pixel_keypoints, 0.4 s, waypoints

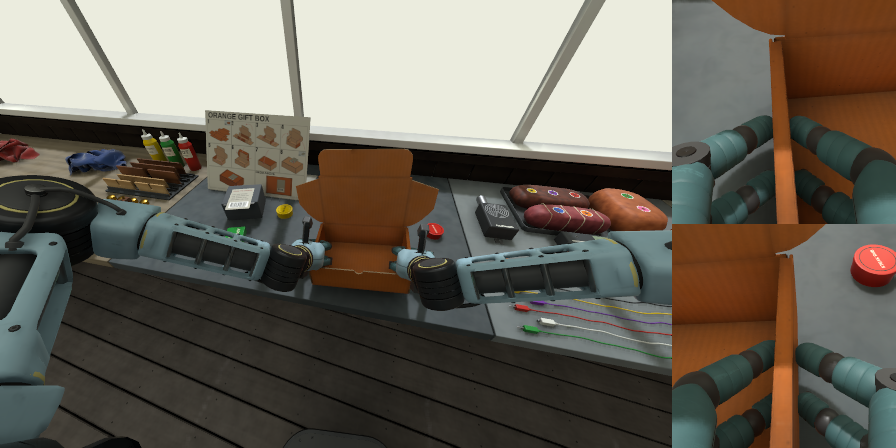R 183 86 585, 8 -4 100, 99 10 -7, 6, tips 18 -8 132, 19 14 127, -19 14 128, -19 -6 127. L -51 70 621, 20 -3 98, 97 13 -19, 5, tips 19 9 132, 19 -12 132, -19 -9 126, -19 12 127. Base. Head 6 43. Camera 534, 0 -73 -68

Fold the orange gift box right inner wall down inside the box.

R581567512565550509572551510t500506497i500499500m500483492r500511494 L465548500484537501477535498t500495498i500511496m500512493r500490496 B500500500 E496501
